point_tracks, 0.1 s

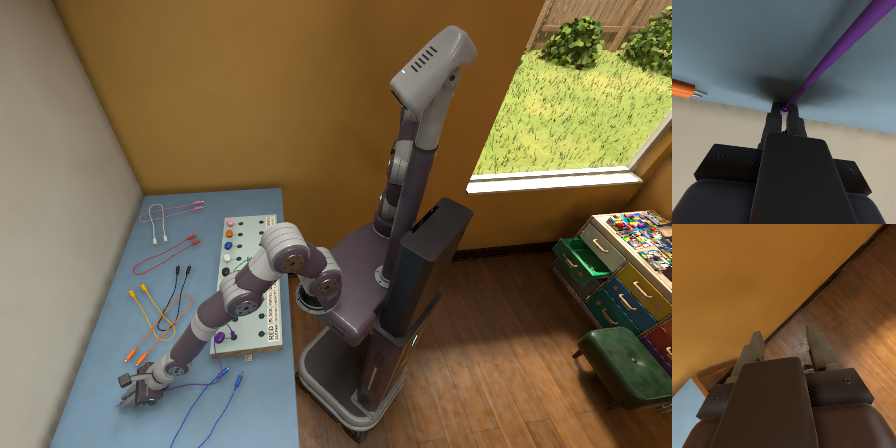R 278 -268 1399, 8 22 97, 89 42 -16, 60. L -580 492 919, -76 61 24, 33 68 -66, 11. Base. Camera 1043, 5 -71 -70
0: (403.9, 147.5, 1.282)
1: (391.7, 156.3, 1.406)
2: (409.2, 163.6, 1.392)
10: (154.1, 378.1, 0.890)
11: (126.8, 405.2, 0.908)
12: (127.7, 393.6, 0.929)
base: (0.000, 0.000, 0.000)

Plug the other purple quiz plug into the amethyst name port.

0: (403.8, 147.4, 1.282)
1: (391.5, 156.3, 1.406)
2: (409.1, 163.5, 1.392)
10: (154.0, 378.2, 0.890)
11: (127.1, 403.0, 0.913)
12: (127.7, 395.7, 0.927)
